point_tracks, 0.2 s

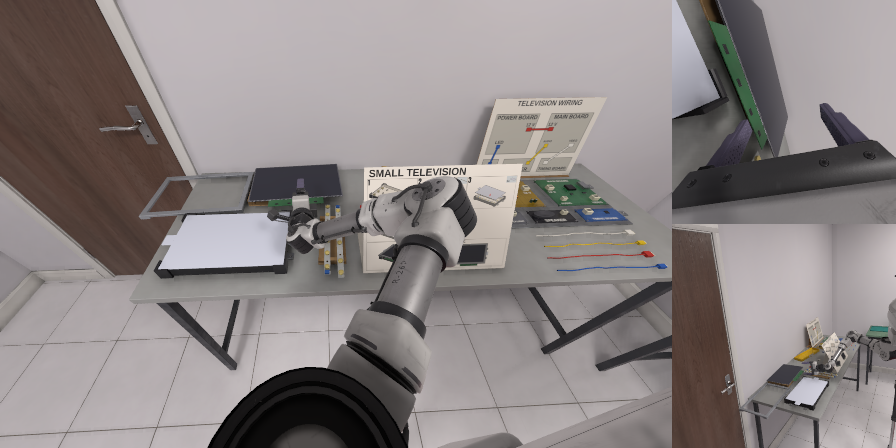R -113 -94 828, -11 -59 80, -2 -80 -60, 94. Base. Camera 622, 0 -70 -72
0: (301.2, 215.1, 0.732)
1: (302.8, 209.1, 0.862)
2: (299.6, 179.3, 0.794)
base: (0.000, 0.000, 0.000)

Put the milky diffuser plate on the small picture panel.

0: (295.1, 206.9, 0.676)
1: (297.4, 200.0, 0.798)
2: (295.0, 177.1, 0.757)
